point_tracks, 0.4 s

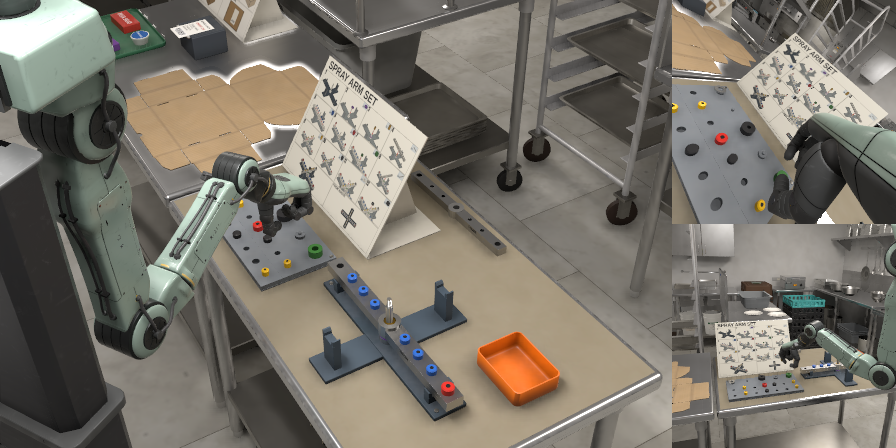R -105 0 1872, 10 75 66, 60 -57 56, 14, tips 22 33 128, 23 80 130, 8 52 89, -13 48 80. Base. Camera 1265, -4 -78 -62
0: (277.4, 178.7, 1.794)
1: (280.2, 227.8, 1.863)
2: (290.3, 218.7, 1.882)
3: (0.022, 0.033, 0.128)
4: (0.023, 0.080, 0.130)
5: (0.008, 0.052, 0.089)
6: (-0.013, 0.048, 0.080)
base: (0.000, 0.000, 0.000)

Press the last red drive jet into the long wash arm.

0: (257.7, 172.3, 1.867)
1: (260.9, 219.6, 1.937)
2: (270.1, 210.5, 1.957)
4: (0.023, 0.079, 0.131)
